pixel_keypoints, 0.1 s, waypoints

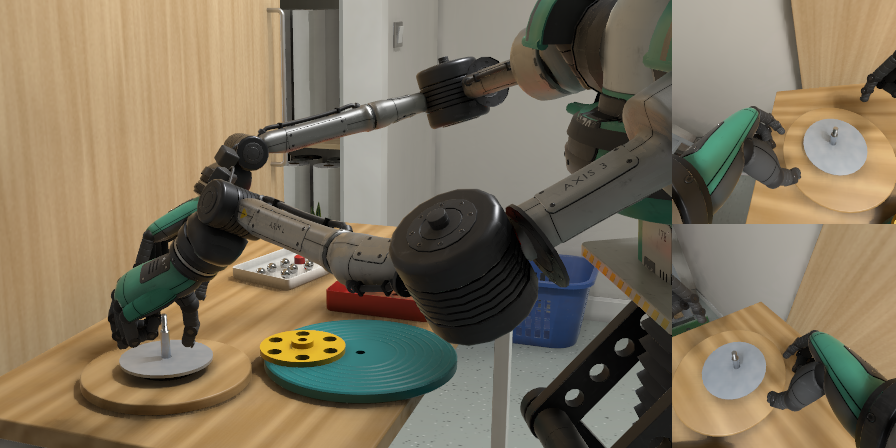R -225 93 1266, 4 99 -10, -100 3 -4, 40, tips 15 9 125, 15 85 126, 6 43 74, -10 41 66, -22 39 60. L -215 136 1095, -2 81 59, 100 -2 6, 40, tips 15 -9 124, 15 -85 126, 6 -44 74, -10 -40 66, -21 -39 60. Base. Camera 1292, -1 -97 -25

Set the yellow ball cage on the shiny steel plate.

R335470500368597500305600499t500480498i500521498m500500499r500500500l501500500 L309551500347668500292670499t500500500i500500500m500500500r500500500l500500500 B500500500
